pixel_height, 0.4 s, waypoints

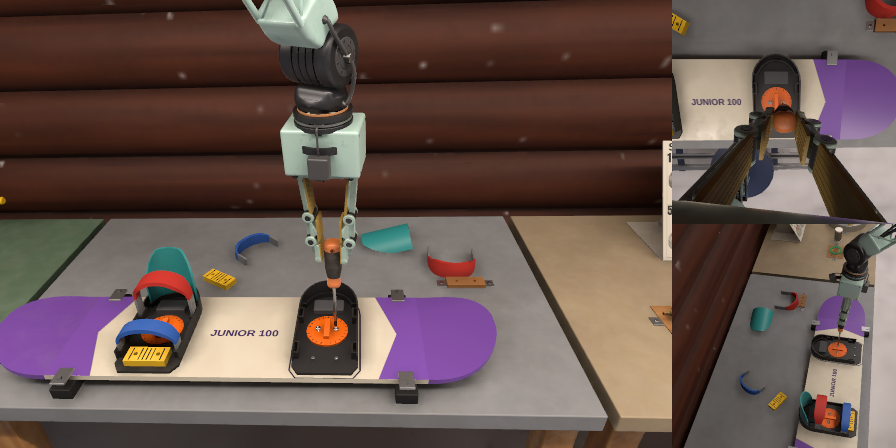R -22 469 708, 2 100 6, 98 -1 -18, 32. Camera 717, -2 51 86, 100 3 0

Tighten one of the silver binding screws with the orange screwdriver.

R332246248500430500485
